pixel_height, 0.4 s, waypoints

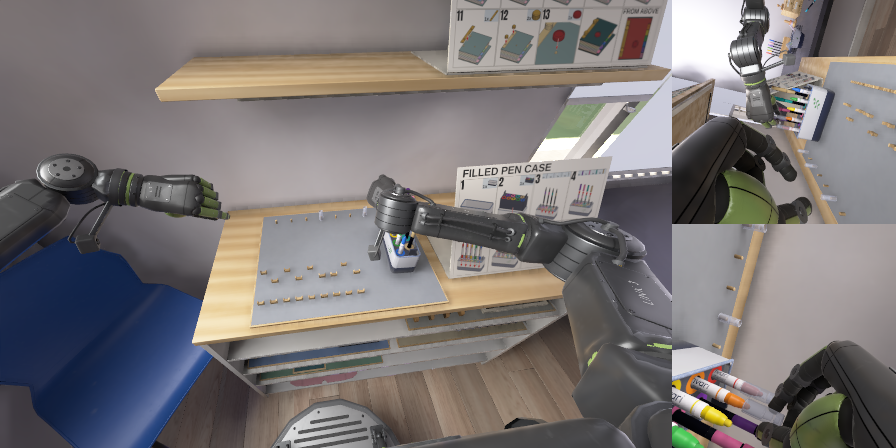R 160 414 487, 66 51 55, -68 10 73, 3, tips 21 31 125, 21 54 124, 5 43 114, -9 34 64, -20 35 59. L -257 362 382, 36 78 52, -93 26 26, 5, tips 22 -31 124, 21 -64 125, 5 -37 69, -9 -34 64, -20 -36 59. Base. Camera 585, 0 72 70, 100 0 0

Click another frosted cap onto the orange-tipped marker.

R395201168500500500497t501511497i499492497m500500500r500500500l501499501 L218212224500500500499t500500500i501500501m500500500r500501500l501500501 B500500500
